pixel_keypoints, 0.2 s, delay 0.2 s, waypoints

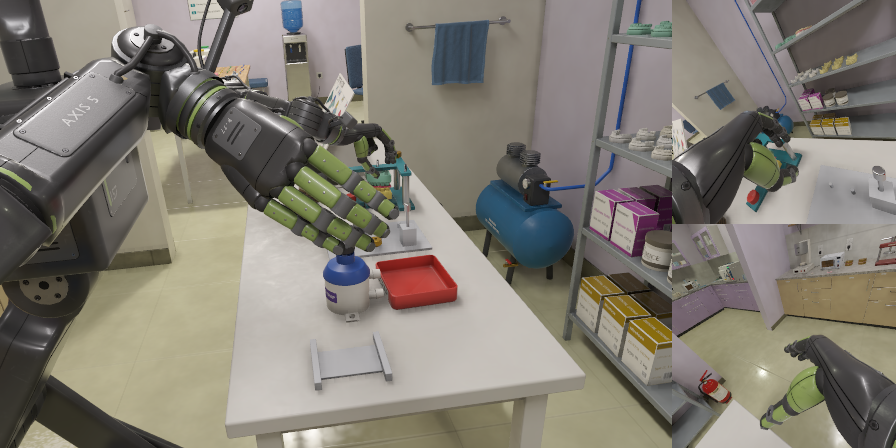R 18 -29 474, 74 45 50, 36 36 -86, 96, tips 15 -12 123, 21 106 124, 4 106 125, -13 107 122, -28 104 102. L 104 -131 1130, 48 75 45, -62 65 -43, 38, tips 15 -20 124, 23 -73 125, 6 -73 125, -10 -40 66, -22 -39 59. Base. Camera 497, -6 -91 -41

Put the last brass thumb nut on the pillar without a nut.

R413352499496429500545486499t500500500i500500500r500500500 L529369447532456442547442448t500500500i500500500r500500500l500500500 B500500500
